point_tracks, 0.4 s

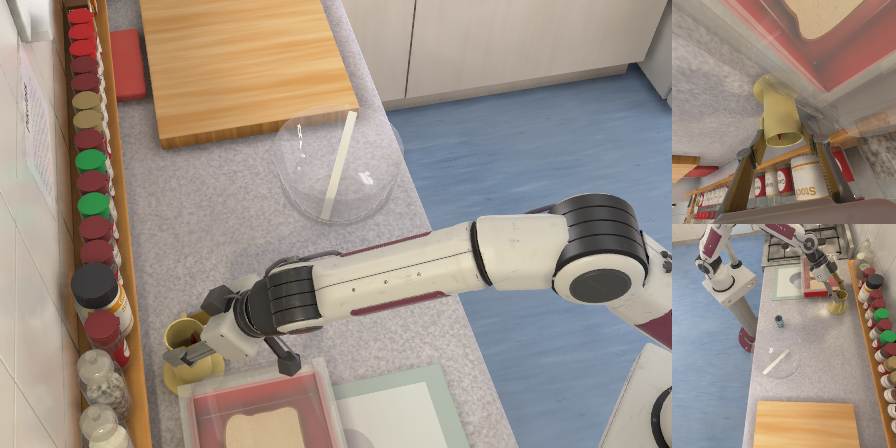R -215 165 1159, -62 28 73, -37 72 -58, 58. Camera 1117, 1 -62 -78
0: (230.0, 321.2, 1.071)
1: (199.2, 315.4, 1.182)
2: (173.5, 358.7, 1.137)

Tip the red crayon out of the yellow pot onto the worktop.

0: (231.3, 312.2, 1.053)
1: (198.4, 309.9, 1.161)
2: (175.5, 348.1, 1.121)
